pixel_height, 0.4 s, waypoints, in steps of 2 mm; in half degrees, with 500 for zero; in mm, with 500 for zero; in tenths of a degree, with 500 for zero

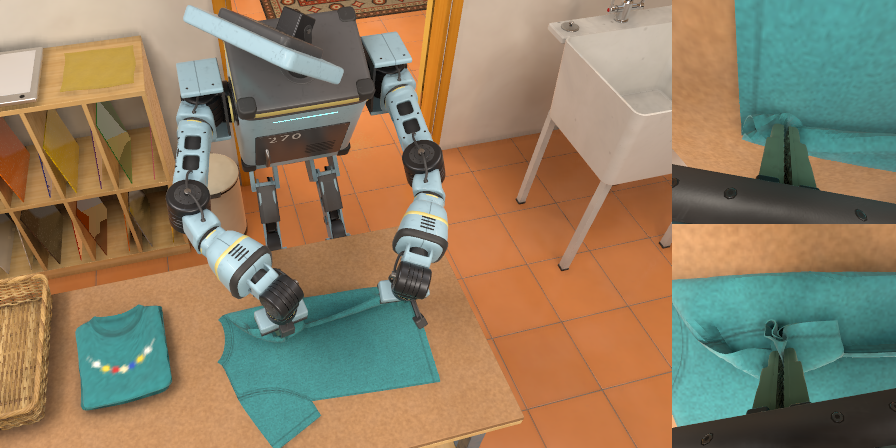R -132 1220 753, -9 97 23, 91 -1 42, 3. L 149 1219 845, -6 91 42, -99 0 -15, 3. Base. Camera 2048, 0 75 67, 100 0 0

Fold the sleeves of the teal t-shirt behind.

R276321421507499504497 L395296415500500500497
